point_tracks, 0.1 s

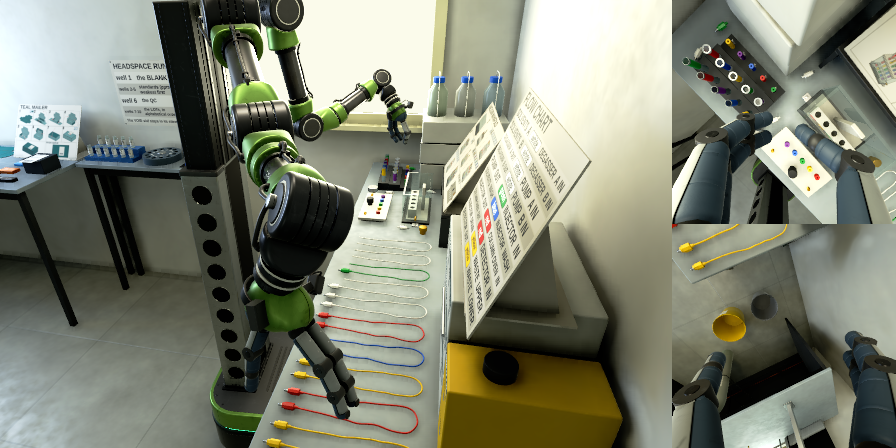R -51 207 541, 16 97 19, 85 -4 -53, 126, tips 0 -75 146, 12 74 147, -12 74 147. L 259 -336 1714, 25 78 57, 51 40 -76, 24, tips 0 21 145, 12 -21 147, -12 -20 146. Base. Camera 757, -3 -88 -47
0: (275.9, 298.8, 0.518)
1: (250.5, 379.9, 0.580)
2: (344.3, 399.0, 0.502)
3: (0.000, -0.075, 0.146)
4: (0.012, 0.074, 0.147)
5: (-0.012, 0.074, 0.147)
10: (395.3, 109.9, 1.646)
11: (403.9, 139.5, 1.698)
12: (397.0, 136.8, 1.731)
13: (0.000, 0.021, 0.145)
14: (0.012, -0.021, 0.147)
15: (-0.012, -0.020, 0.146)
base: (0.000, 0.000, 0.000)

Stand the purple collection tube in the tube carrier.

0: (275.6, 298.5, 0.519)
1: (250.3, 379.6, 0.580)
2: (343.9, 398.6, 0.502)
10: (390.2, 110.7, 1.675)
11: (400.6, 139.7, 1.719)
12: (397.2, 136.1, 1.757)
14: (0.012, -0.020, 0.146)
base: (0.000, 0.000, 0.001)
